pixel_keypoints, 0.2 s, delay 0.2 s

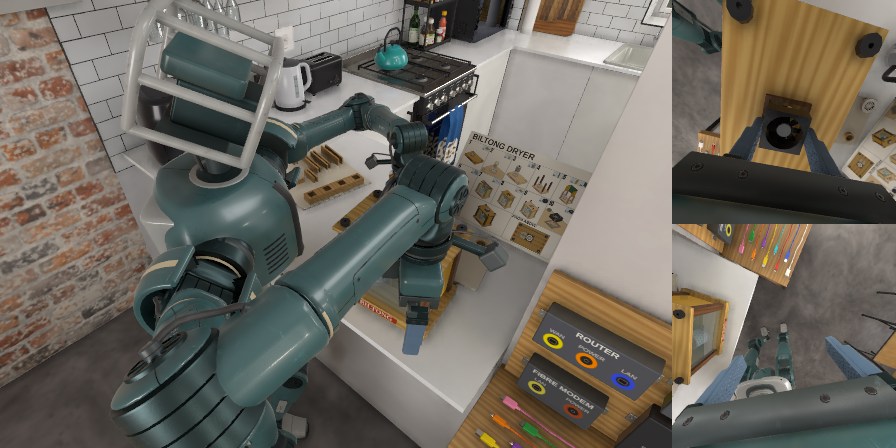R 104 120 569, 0 76 65, -10 65 -76, 110. L 164 -22 974, 5 76 65, 60 -54 58, 55. Base. Camera 899, 0 -76 -65

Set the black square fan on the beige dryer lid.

R583534500 L566428505574476502559501509 B500500500
